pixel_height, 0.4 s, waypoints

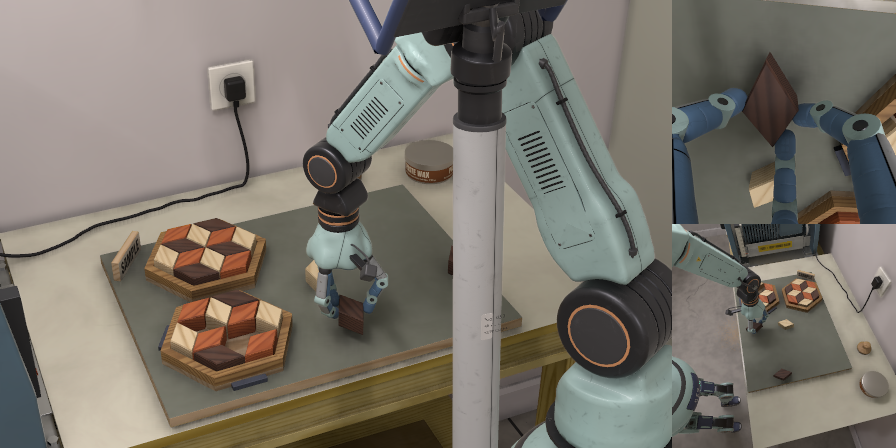R -3 1039 1340, 1 100 -1, -100 1 4, 32, tips 0 -41 146, 13 8 146, -13 9 146. Base. Camera 1111, -1 55 83, 100 1 0

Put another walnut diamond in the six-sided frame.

R314289108500470500485t500507499i498495499m501495499
